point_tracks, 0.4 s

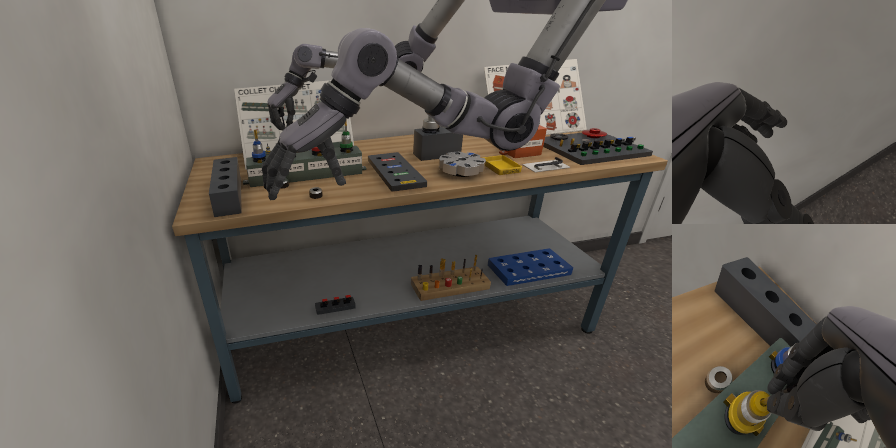R -165 -315 1300, 12 87 48, -89 30 -33, 0, tips 15 39 124, 21 53 125, 5 50 125, -11 40 62, -27 38 56. L -50 -70 679, 5 87 49, 98 -13 12, 96, tips 15 12 123, 26 -105 124, 5 -106 125, -16 -106 122, -40 -102 103. Base. Camera 1357, -5 -87 -49
0: (277.7, 89.1, 1.243)
1: (287.4, 126.2, 1.303)
2: (281.7, 127.5, 1.297)
3: (0.015, 0.039, 0.124)
4: (0.021, 0.053, 0.125)
5: (0.005, 0.050, 0.125)
6: (-0.011, 0.040, 0.062)
7: (-0.027, 0.038, 0.056)
10: (299.3, 111.4, 0.620)
11: (339.1, 178.1, 0.686)
12: (271.9, 185.8, 0.672)
13: (0.015, 0.012, 0.123)
14: (0.026, -0.105, 0.124)
15: (0.005, -0.106, 0.125)
16: (-0.016, -0.106, 0.122)
17: (-0.040, -0.102, 0.103)
base: (0.000, 0.000, 0.000)

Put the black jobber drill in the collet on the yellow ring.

0: (277.7, 89.9, 1.244)
1: (287.4, 127.0, 1.305)
2: (281.7, 128.3, 1.298)
3: (0.016, 0.042, 0.124)
4: (0.021, 0.051, 0.126)
5: (0.005, 0.050, 0.126)
7: (-0.027, 0.039, 0.056)
10: (299.3, 111.4, 0.620)
11: (339.2, 178.2, 0.686)
12: (271.9, 185.8, 0.672)
